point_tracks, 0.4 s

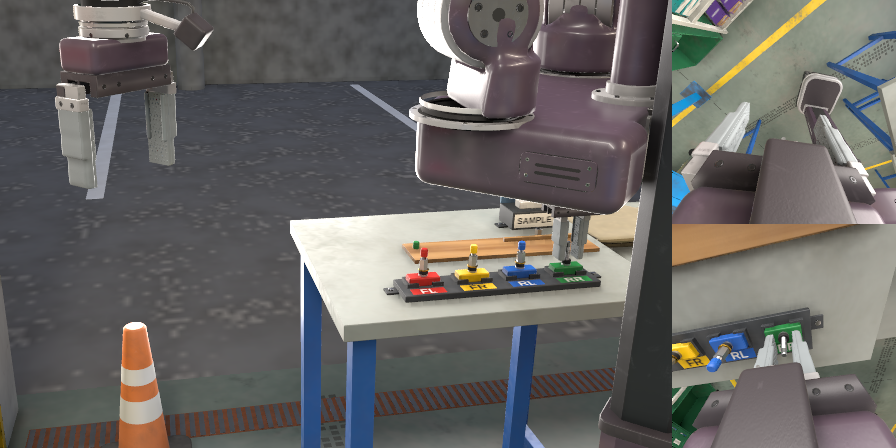R 415 49 1429, -1 95 33, 98 -6 20, 24. L -210 -61 792, -1 95 33, 53 -27 80, 94. Base. Camera 562, 1 -94 -33
0: (574.0, 185.7, 1.390)
1: (555.6, 251.0, 1.425)
2: (578.2, 249.4, 1.433)
10: (113.9, 37.8, 0.752)
11: (163.9, 150.2, 0.837)
12: (77.7, 174.2, 0.746)
base: (0.000, 0.000, 0.000)

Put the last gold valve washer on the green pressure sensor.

0: (576.4, 154.5, 1.415)
1: (558.2, 219.4, 1.449)
2: (580.5, 218.0, 1.458)
10: (113.3, 38.2, 0.751)
11: (163.4, 150.6, 0.836)
12: (77.1, 174.8, 0.745)
